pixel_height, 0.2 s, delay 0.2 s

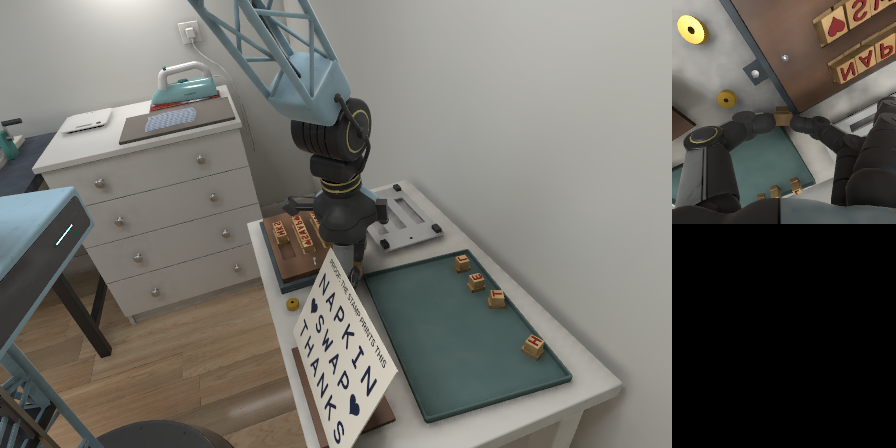R -21 478 556, 3 99 12, 26 -13 96, 17, tips 0 -23 158, 30 120 161, 0 18 159, -30 120 161. Base. Camera 502, -7 57 82, 99 12 0

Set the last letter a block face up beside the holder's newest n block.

R355262032500500500485t500505498i500493506m500492497r500488509 B500500500
